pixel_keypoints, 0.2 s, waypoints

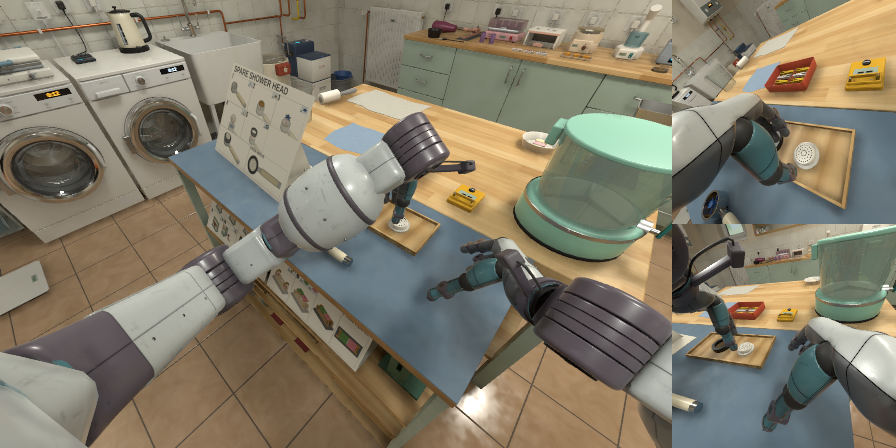R 227 88 530, -48 25 84, 66 -52 54, 85, tips 21 -14 152, 22 129 153, 9 54 93. L 142 -43 674, 0 72 70, 3 70 -71, 52, tips 22 -22 153, 34 -94 155, 9 -95 155. Base. Head 24 44. Camera 514, 0 -71 -70

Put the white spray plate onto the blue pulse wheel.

R679553500602594497627542503t500500500i501500500m500500501 L567412506560488509557463501t500500500i500500500 B500500500 E500500
